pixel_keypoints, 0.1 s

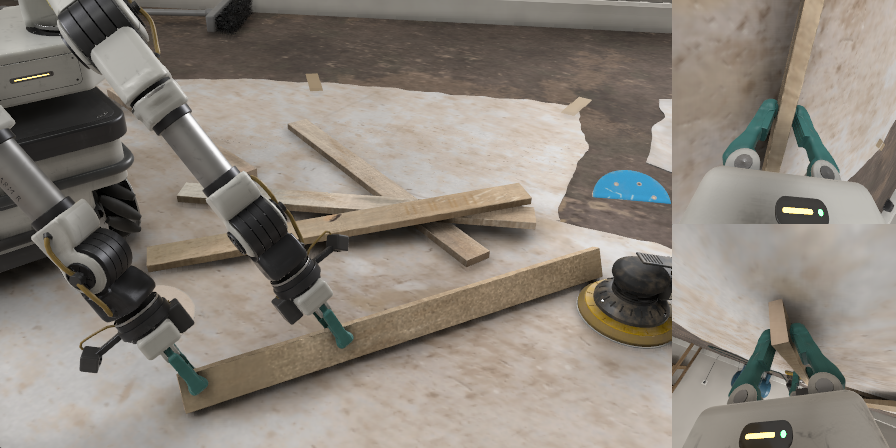R -183 199 798, 53 80 29, -37 -9 92, 14. L 3 154 870, 55 78 30, 37 10 -92, 14. Camera 655, 1 -83 -56

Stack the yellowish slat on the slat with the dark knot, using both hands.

R297595487356707496354700480 L451538485503638493498634479
